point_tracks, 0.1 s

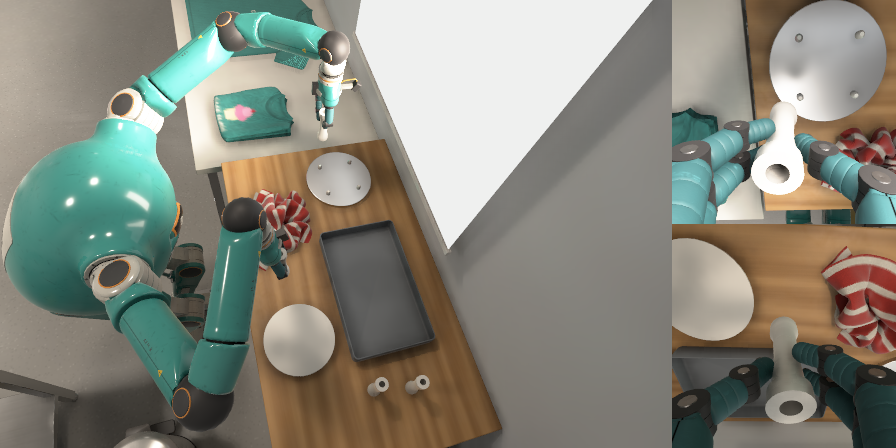R -123 81 922, 14 39 91, -35 -84 41, 13, tips 0 -15 145, 12 14 147, -12 16 147. L -32 -284 1140, -12 47 87, 18 88 -45, 12, tips 0 15 145, 12 -15 146, -12 -14 146. Base. Camera 1059, 11 -47 -87
0: (263.2, 240.8, 0.813)
1: (281.5, 266.4, 0.915)
2: (277.0, 253.2, 0.929)
3: (0.000, -0.015, 0.145)
4: (0.012, 0.014, 0.147)
5: (-0.012, 0.016, 0.147)
10: (327.9, 85.7, 1.035)
11: (324.4, 123.6, 1.133)
12: (322.4, 114.5, 1.147)
13: (0.000, 0.015, 0.145)
14: (0.012, -0.015, 0.146)
15: (-0.012, -0.014, 0.146)
base: (0.000, 0.000, 0.000)

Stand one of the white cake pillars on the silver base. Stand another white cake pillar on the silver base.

0: (263.2, 240.6, 0.813)
1: (280.5, 263.5, 0.918)
2: (277.9, 255.6, 0.926)
3: (0.000, -0.010, 0.143)
4: (0.012, 0.011, 0.145)
5: (-0.012, 0.012, 0.145)
10: (327.8, 85.6, 1.035)
11: (324.0, 121.7, 1.136)
12: (322.8, 116.1, 1.144)
13: (0.000, 0.007, 0.142)
14: (0.012, -0.009, 0.144)
15: (-0.012, -0.008, 0.144)
base: (0.037, -0.029, 0.026)
